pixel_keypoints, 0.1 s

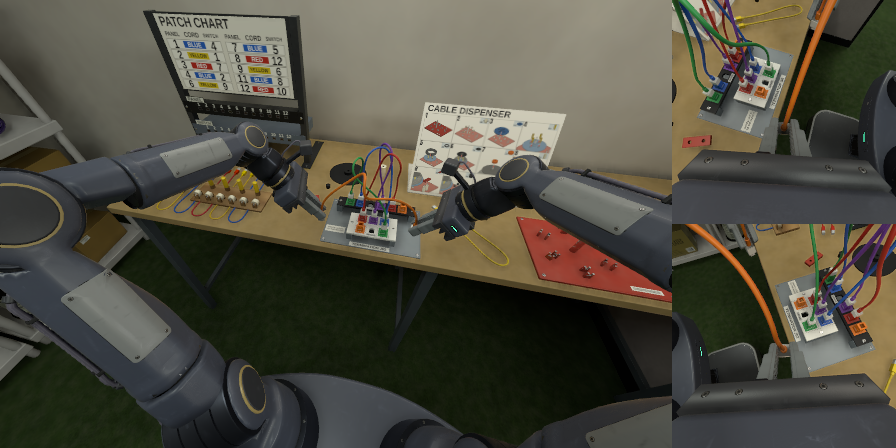R 186 7 576, -55 33 77, 46 -65 61, 16. L -39 -32 609, 61 54 58, 0 73 -69, 16. Base. Camera 594, 0 -68 -73

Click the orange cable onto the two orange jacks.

R628456572581493565582485548 L453419574486471567487464548 B500500500
